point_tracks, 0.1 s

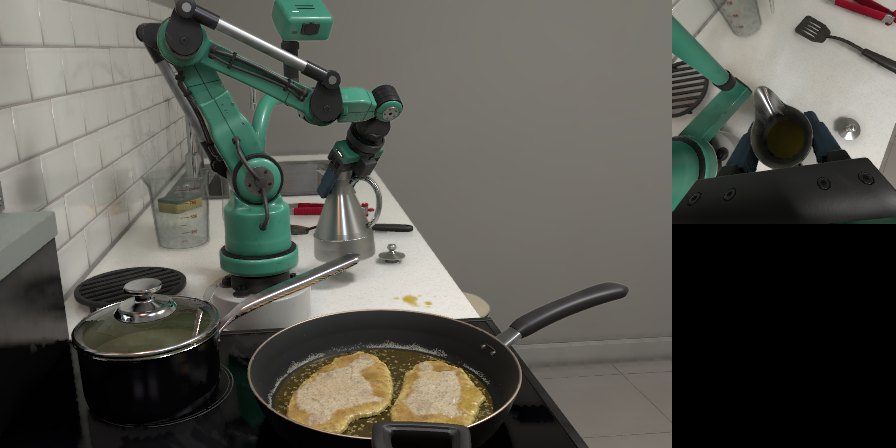R 1 -60 1047, -39 63 67, 75 -21 63, 43. Camera 368, -2 -96 -26
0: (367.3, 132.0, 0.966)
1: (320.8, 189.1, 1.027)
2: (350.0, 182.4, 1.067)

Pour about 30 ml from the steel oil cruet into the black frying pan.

0: (371.6, 114.7, 0.922)
1: (331.9, 181.2, 0.982)
2: (357.4, 174.5, 1.015)
